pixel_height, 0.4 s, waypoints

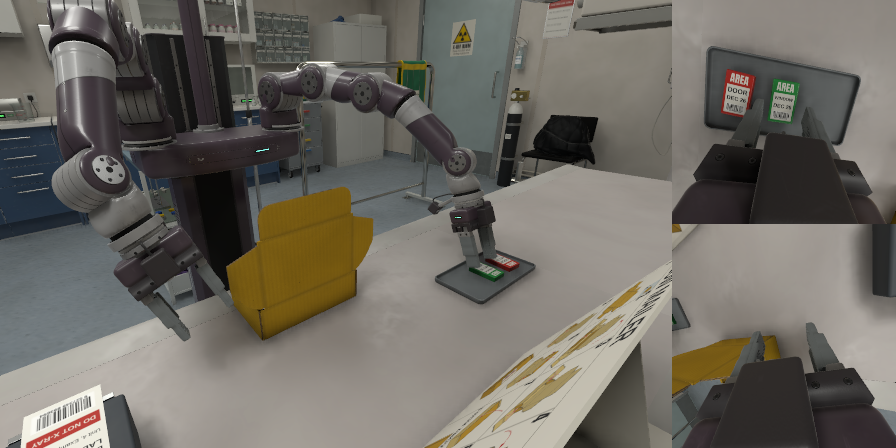R -198 306 408, 46 89 -1, -76 38 -52, 60. L 323 388 701, 23 93 -30, -80 0 -60, 56. Base. Camera 428, -1 39 92, 100 3 0

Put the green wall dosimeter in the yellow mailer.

R203313122500500500500 L484266020500500500500
